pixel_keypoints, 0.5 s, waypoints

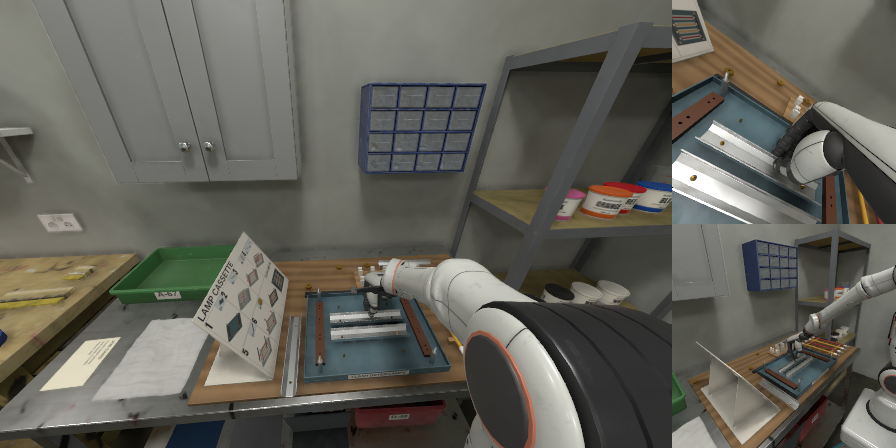R 122 299 784, -4 89 46, -6 -46 88, 0, tips 21 55 176, 33 73 178, 9 74 177, -14 60 80, -31 60 73. Base. Head -5 28. Camera 680, 0 -89 -46

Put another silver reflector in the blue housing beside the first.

R538586500534631494533620506t500493500i500509500m500508500r500499502l500499502 B500500500
